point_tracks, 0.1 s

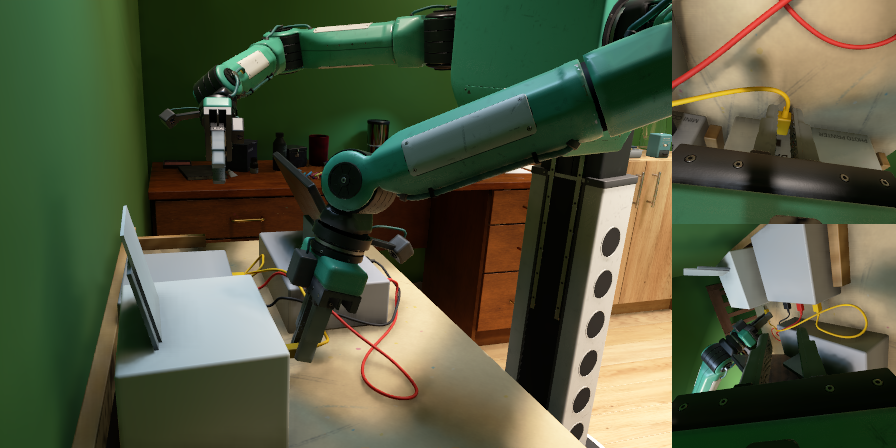R -196 -91 928, 14 79 -60, -14 62 77, 28. L -40 147 665, -32 93 17, 32 28 -91, 14. Camera 372, 4 -96 -28
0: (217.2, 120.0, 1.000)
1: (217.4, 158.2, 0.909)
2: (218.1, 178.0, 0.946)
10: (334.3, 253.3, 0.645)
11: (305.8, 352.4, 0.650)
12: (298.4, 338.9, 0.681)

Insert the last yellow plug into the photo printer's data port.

0: (217.9, 119.8, 0.990)
1: (216.7, 165.8, 0.911)
2: (217.3, 173.9, 0.927)
10: (332.5, 252.9, 0.645)
11: (302.5, 349.2, 0.657)
12: (298.2, 341.2, 0.675)
